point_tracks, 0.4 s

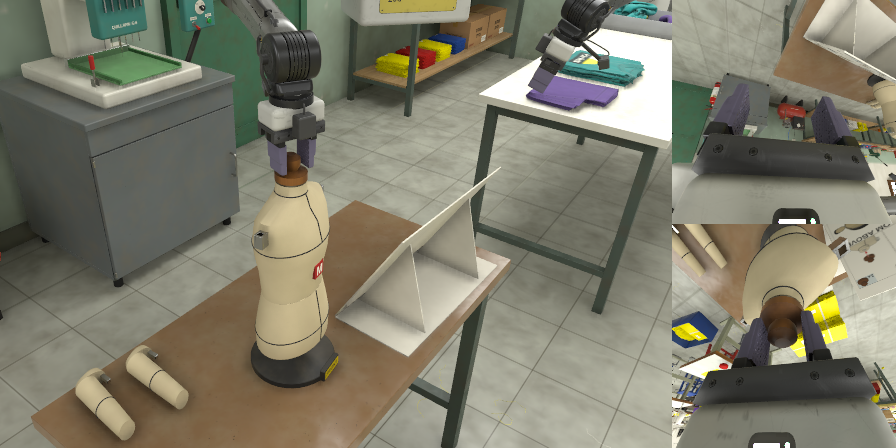R -73 -104 991, -3 85 53, 81 -29 51, 41. L 476 -335 1399, -35 73 59, -40 45 -79, 78. Base. Camera 877, 3 -85 -53
0: (290.2, 89.5, 0.928)
1: (275.0, 164.2, 0.976)
2: (306.5, 155.5, 1.007)
10: (569.5, 31.7, 1.328)
11: (536.7, 84.6, 1.360)
12: (542.4, 73.5, 1.437)
base: (0.000, 0.000, 0.000)

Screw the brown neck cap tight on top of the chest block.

0: (290.1, 89.2, 0.929)
1: (288.3, 167.8, 0.965)
2: (293.3, 151.8, 1.017)
10: (569.5, 31.5, 1.328)
11: (536.8, 84.5, 1.359)
12: (542.4, 73.5, 1.437)
